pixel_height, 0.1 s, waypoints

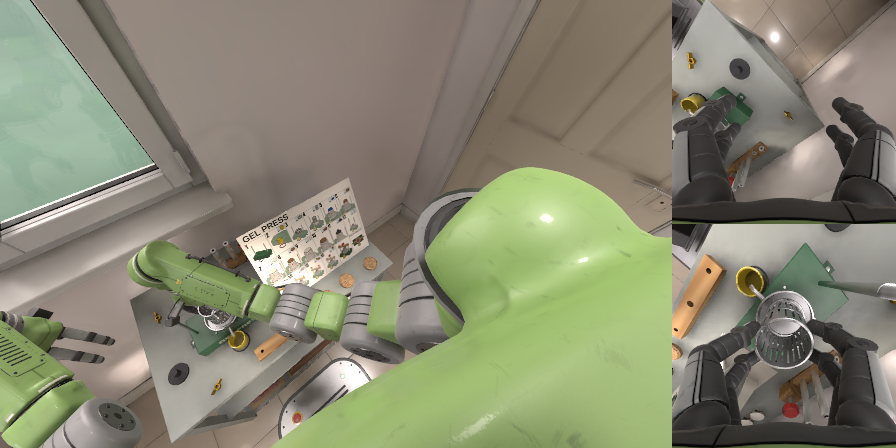R -359 694 219, 2 100 -2, -99 2 10, 50, tips 19 -33 146, 18 33 146, -18 32 146, -18 -33 146. L -591 609 98, 0 100 0, -99 0 10, 107, tips 18 62 147, 18 -61 147, -18 -62 147, -18 62 146. Base. Camera 845, 0 80 59, 100 0 0

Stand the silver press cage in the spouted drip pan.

R211305138493500494486t500516496i502477494m502478494r502523494 L077346235500500500501t501500500i500500500m500500500r500500500 B500500500
